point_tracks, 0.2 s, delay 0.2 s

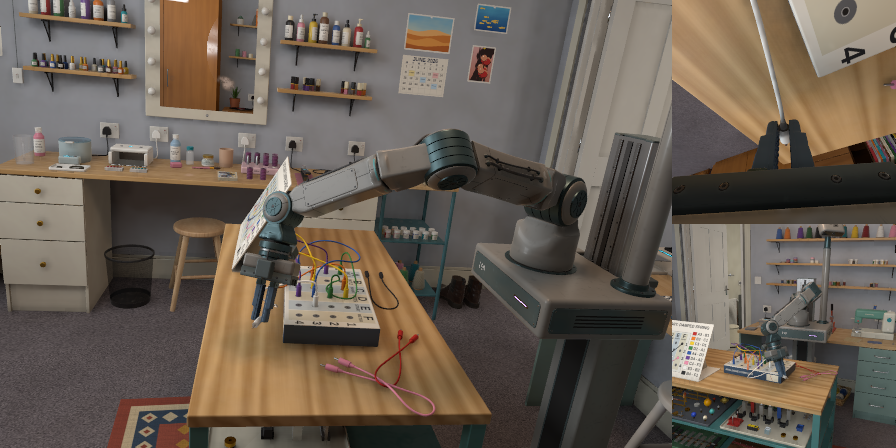R -156 188 1091, -21 97 -10, 95 17 -25, 11. Base. Camera 1393, 9 -95 -29
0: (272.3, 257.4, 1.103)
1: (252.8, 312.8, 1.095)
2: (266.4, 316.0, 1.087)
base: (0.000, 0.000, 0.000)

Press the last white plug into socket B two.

0: (290.2, 222.0, 1.020)
1: (278.7, 282.2, 1.032)
2: (288.8, 283.4, 1.032)
